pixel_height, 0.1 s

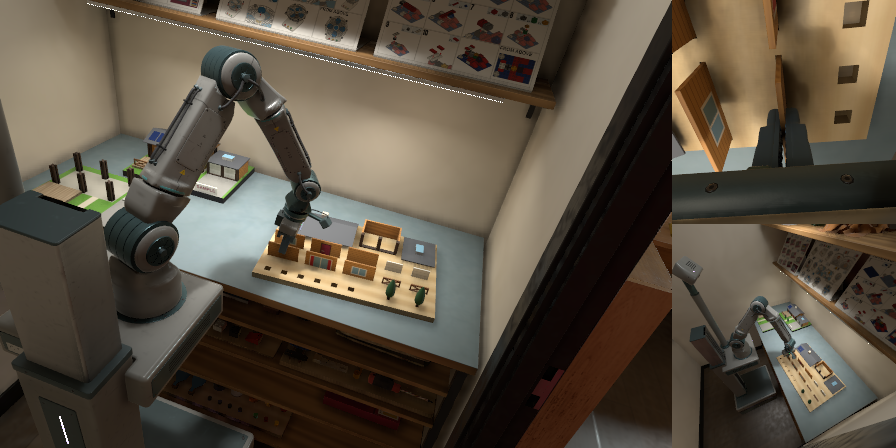R -30 800 1047, -17 98 5, -21 1 -98, 3. Base. Camera 854, 8 55 83, 99 -15 0

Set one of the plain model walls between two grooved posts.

R283247055500500500497 B500500500
